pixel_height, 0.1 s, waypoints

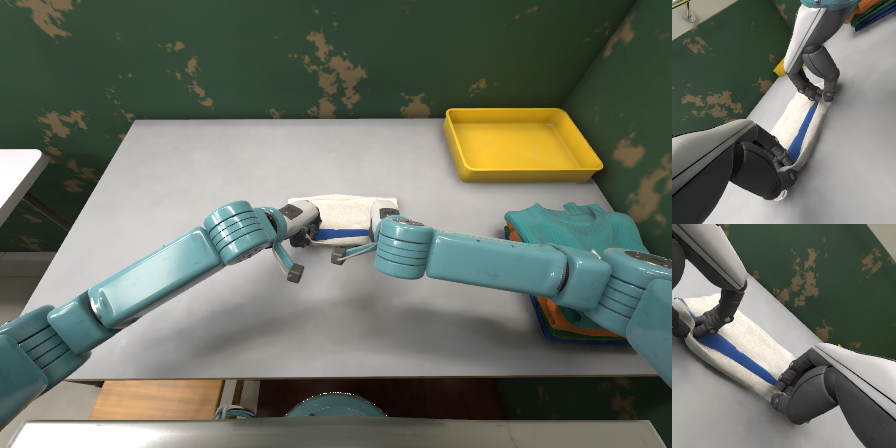R 84 519 315, 0 99 11, 10 -11 99, 1, tips 16 41 122, 21 55 123, 4 58 123. L -59 519 313, 5 99 9, -48 10 -87, 1, tips 17 -42 121, 21 -56 123, 4 -59 123. Base. Head 0 56. Camera 532, 0 83 56, 100 0 0

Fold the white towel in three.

R376236010499500500499t502517493i500489496m500495499 L307237010499500501499t501483493i499510496m500506498 B500500500 E501495
